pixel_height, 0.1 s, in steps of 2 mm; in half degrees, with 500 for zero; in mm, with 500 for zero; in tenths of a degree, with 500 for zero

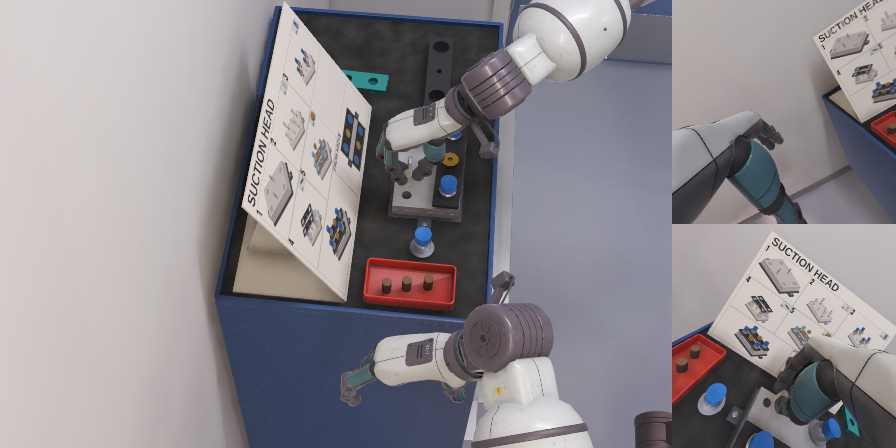R 101 1437 1041, -2 100 2, -99 -3 12, 5, tips 22 45 153, 34 70 155, 9 71 154. L 75 1349 601, 0 100 0, 100 0 -8, 119, tips 22 14 152, 30 -130 154, 6 -130 154. Base. Camera 2489, -1 84 55, 100 2 0

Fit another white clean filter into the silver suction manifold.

R409178520499500500495t501509498i499494498m500495498 L405388570 B500500500
